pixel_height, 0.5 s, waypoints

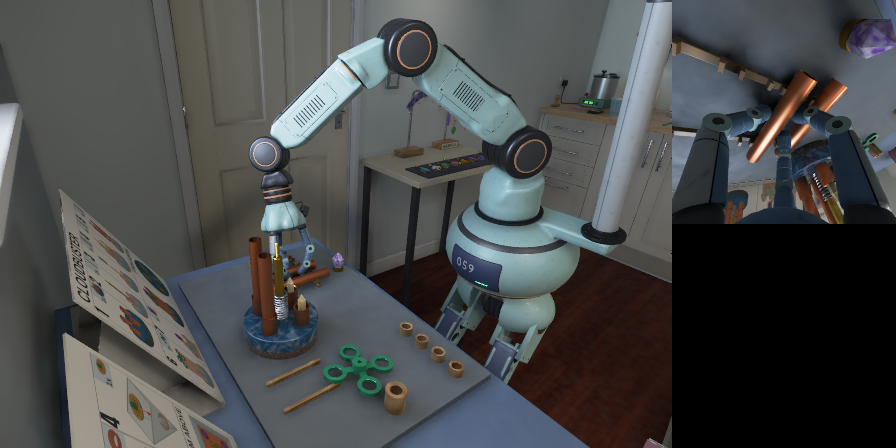R -90 473 764, 18 93 -31, 53 -36 -77, 28, tips 0 -25 146, 15 10 147, -19 11 147. Base. Camera 509, 1 43 90, 100 -1 0

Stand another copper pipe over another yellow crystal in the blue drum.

R291268036500501500472t500529486i474482481m528481483 B499500500
